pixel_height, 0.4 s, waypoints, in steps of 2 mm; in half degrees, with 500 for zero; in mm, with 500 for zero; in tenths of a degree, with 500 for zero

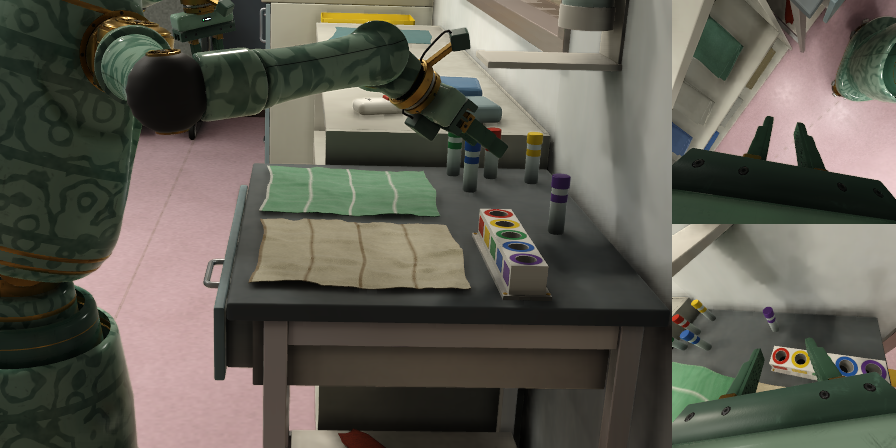R 212 317 1321, 75 58 31, 39 0 -92, 58. L -232 337 1914, 15 99 8, -87 17 -47, 30. Base. Camera 1258, 1 32 95, 100 -3 0

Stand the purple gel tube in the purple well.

R559158448494467511500 L210071460 B500500500
